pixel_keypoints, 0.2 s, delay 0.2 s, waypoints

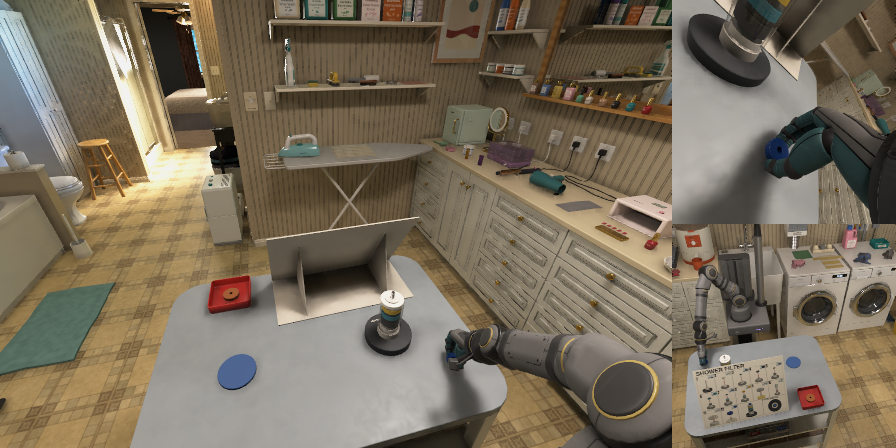R 290 331 737, 0 86 51, -3 -51 86, 26, tips 13 19 105, 18 59 106, 4 58 106. Base. Camera 1537, 0 -86 -51

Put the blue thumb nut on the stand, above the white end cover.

R627648500619707510614691490t502519494i499488496m500494497 B500499500
